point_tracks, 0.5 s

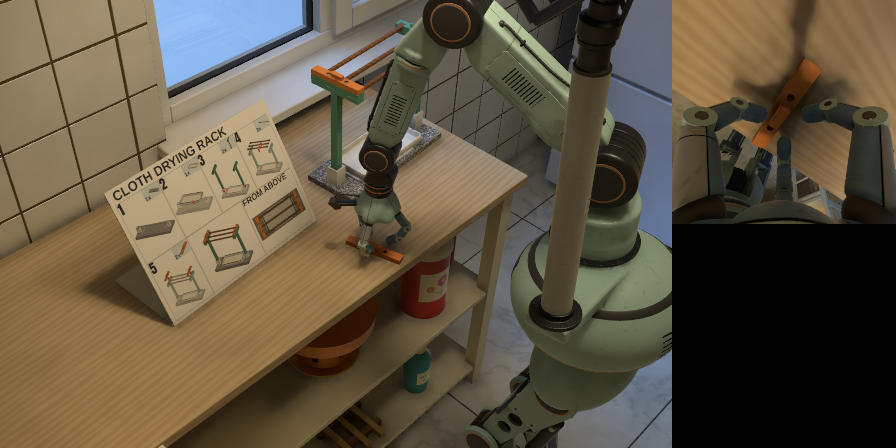R 86 41 1844, -1 74 67, 48 -59 65, 41, tips 0 -29 133, 25 14 133, -25 14 133. Base. Camera 1289, 0 -74 -67
0: (377.0, 199.8, 1.763)
1: (368.4, 250.5, 1.824)
2: (381.2, 233.4, 1.864)
3: (0.000, -0.029, 0.133)
4: (0.025, 0.014, 0.133)
5: (-0.025, 0.014, 0.133)
base: (0.000, 0.000, 0.000)

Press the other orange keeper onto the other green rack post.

0: (376.6, 204.3, 1.772)
1: (368.0, 254.6, 1.832)
2: (380.8, 237.5, 1.872)
4: (0.025, 0.015, 0.133)
5: (-0.025, 0.015, 0.133)
